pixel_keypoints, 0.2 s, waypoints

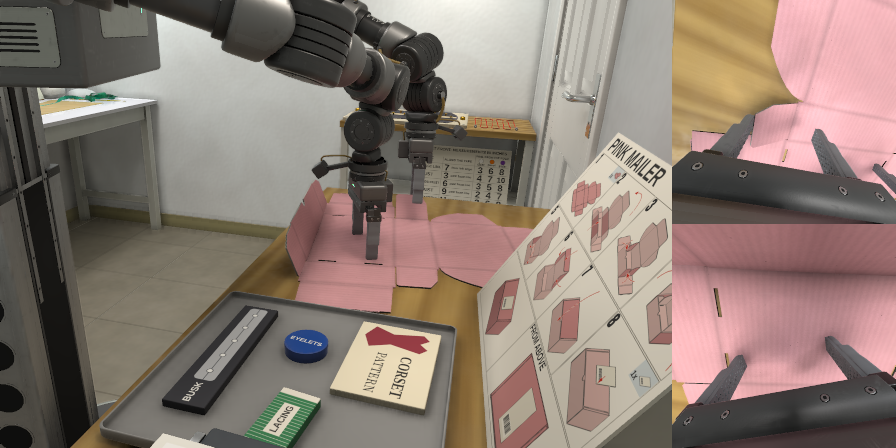R 53 30 978, -3 94 35, -17 -35 92, 110. L 174 -65 1130, -3 97 24, -10 24 -97, 81. Base. Camera 383, 3 -94 -35

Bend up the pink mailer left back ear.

R530440504535553501519512506 L585360481582450476580442474 B500500500
